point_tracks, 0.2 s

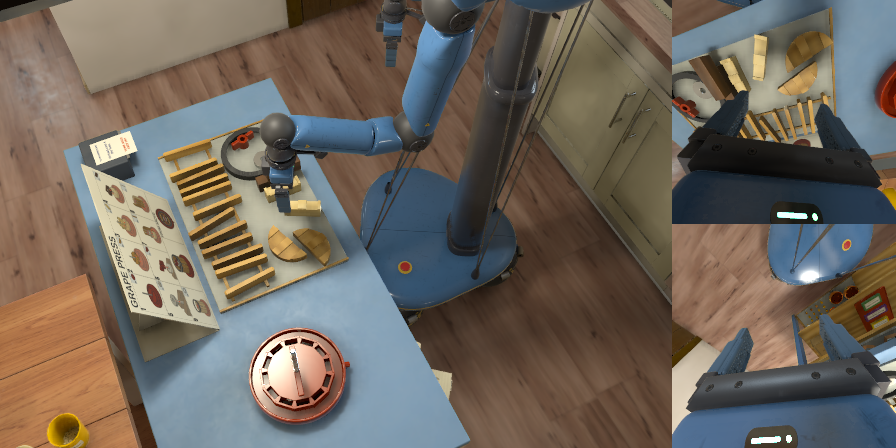R 157 -498 1954, 2 51 86, -7 86 -51, 94. L -118 -82 1631, 2 51 86, -4 86 -51, 94. Base. Camera 2355, -2 -51 -86
0: (392.4, 15.8, 1.851)
1: (390.7, 33.7, 1.983)
2: (389.5, 63.0, 1.925)
10: (280.9, 158.8, 1.527)
11: (283.4, 208.9, 1.602)
12: (286.9, 168.9, 1.660)
base: (0.000, 0.000, 0.000)

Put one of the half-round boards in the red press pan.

0: (392.1, 15.7, 1.851)
1: (390.4, 33.7, 1.983)
2: (389.2, 62.9, 1.925)
10: (277.7, 164.2, 1.524)
11: (285.0, 213.9, 1.599)
12: (279.5, 174.1, 1.656)
